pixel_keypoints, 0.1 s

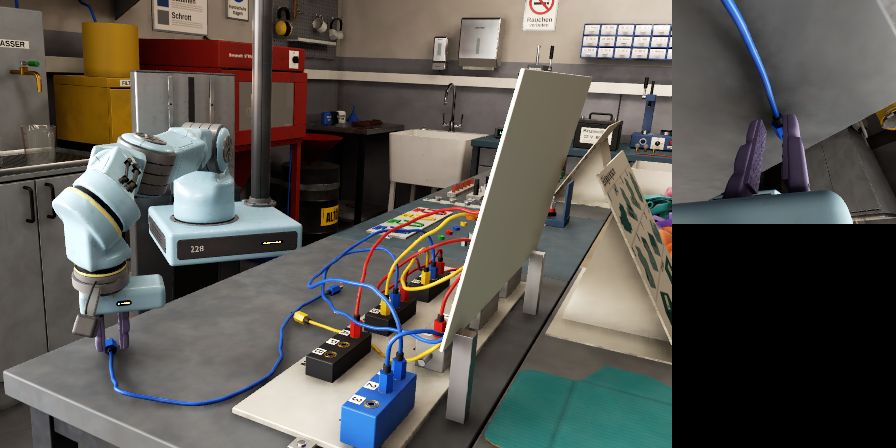R -313 158 821, -10 91 40, -93 6 -37, 18. Camera 393, 4 -97 -24

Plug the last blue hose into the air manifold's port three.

R265565502
